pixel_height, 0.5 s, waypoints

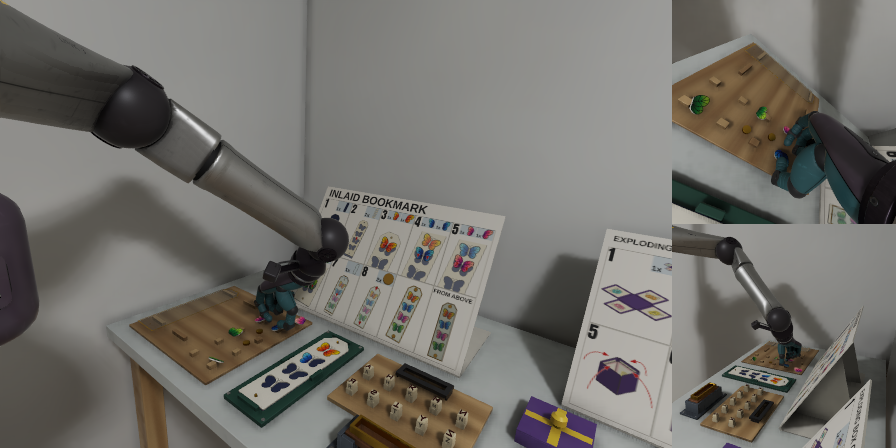R -106 405 684, 0 100 1, -77 -1 63, 9, tips 18 30 107, 17 65 108, 6 43 74, -10 41 66, -22 39 59. Base. Camera 423, 1 26 96, 100 -4 0

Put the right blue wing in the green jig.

R276329011500500500499t500499500i500499500m500500500r500500499l500500500 B500500500
